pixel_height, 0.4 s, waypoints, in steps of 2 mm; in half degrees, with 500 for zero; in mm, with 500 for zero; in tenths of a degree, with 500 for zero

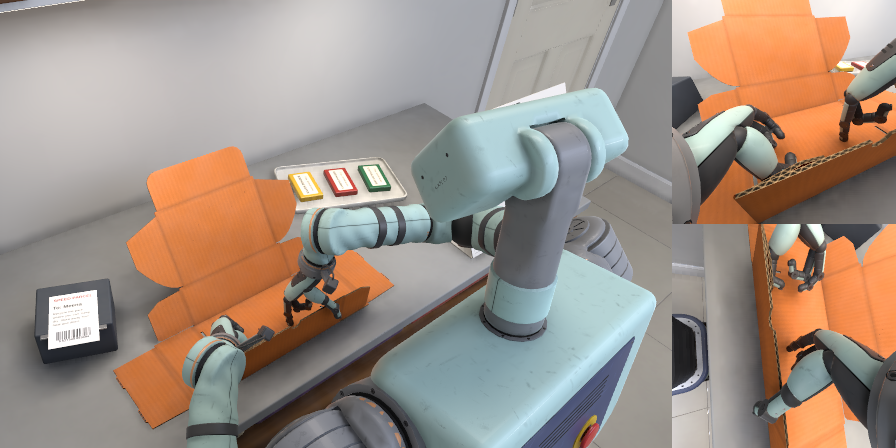R 47 833 735, 47 88 -8, -87 48 15, 57, tips 13 -6 102, 13 90 103, 6 37 62. L -68 843 685, 51 74 44, 66 0 -76, 14, tips 14 -21 91, 14 -58 92, 5 -37 62. Base. Camera 1669, 7 63 77, 99 -10 0

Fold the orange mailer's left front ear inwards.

R314320414499500497503t498501500i502508497m500500500 L227342411500500500501t500502500i499500499m500500500 B500500500
